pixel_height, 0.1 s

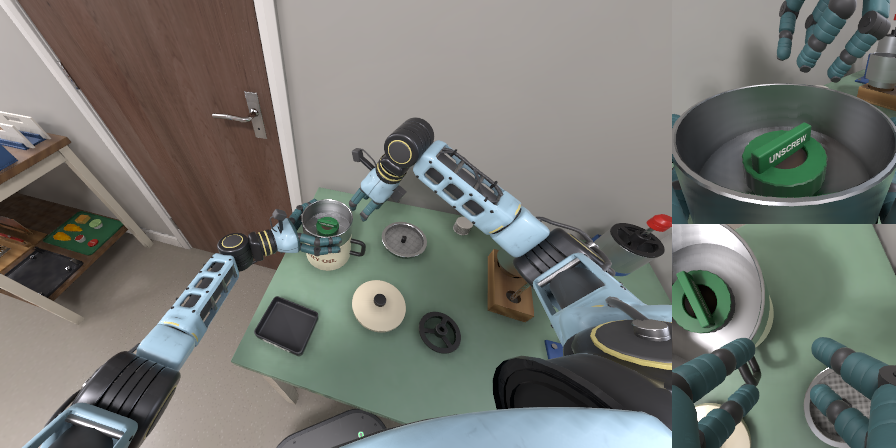R 74 466 459, -24 94 23, 67 -1 75, 36, tips 19 -26 131, 19 26 131, -19 27 131, -19 -26 132. L -29 513 437, 89 9 44, 44 -1 -90, 112, tips 19 71 127, 19 -70 128, -19 -70 128, -19 71 128. Base. Head -19 49. Camera 636, 0 76 65, 100 0 0

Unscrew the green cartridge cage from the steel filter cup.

R339201196486466478499t500499500i500500500m500500499r500500500 L324224123500500500499t500481506i500532507m500532507r500470507 B500500500
